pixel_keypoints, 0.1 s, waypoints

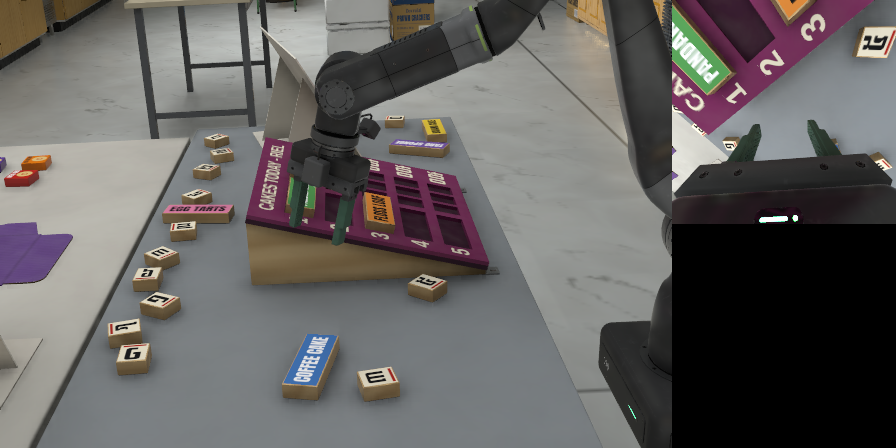R -28 5 1320, -18 91 38, 83 35 -44, 66. Base. Camera 1424, -5 -93 -38

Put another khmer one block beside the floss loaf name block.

R462414469429512476468548463 B500500500
